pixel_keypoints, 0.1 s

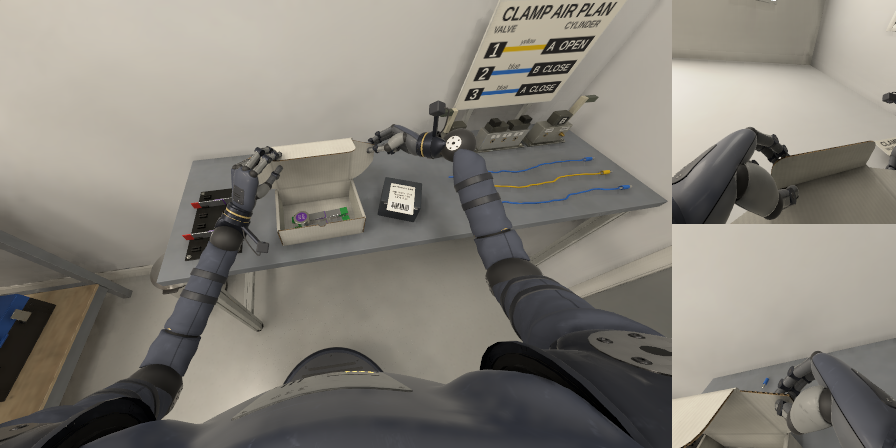R 97 -214 634, -88 30 36, -3 -81 58, 0, tips 14 43 122, 22 54 124, 3 56 124, -10 43 56, -22 42 51. L -146 -149 550, 55 -68 49, 0 58 82, 28, tips 15 -28 124, 24 -72 125, 6 -71 125, -10 -40 63, -21 -39 56. Camera 1435, 0 -58 -81

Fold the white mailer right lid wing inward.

R575358502533389502533383502t506528485i498486494m502484491r500500500l500500500 L404453502442419496438398508t500500500i498504499m501502499r500500502l500500502
